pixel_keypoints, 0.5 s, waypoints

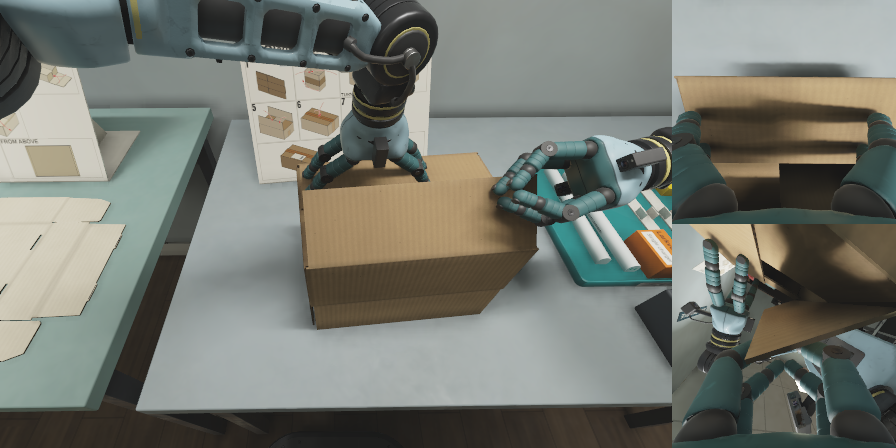R 207 -36 364, -98 22 2, 22 97 -14, 2, tips 18 -11 132, 19 7 131, -19 8 131, -19 -7 131. L 46 -63 479, -1 50 86, 100 -8 6, 112, tips 19 87 118, 19 -87 118, -19 -88 118, -19 87 118. Base. Head 0 52. Camera 547, 0 -62 -79

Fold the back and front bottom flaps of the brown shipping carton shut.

R741439639648462653653477638t500527482i500464471m500463469r500538470 L539348505t500500500i500500499m500500500r500500500 B500500500
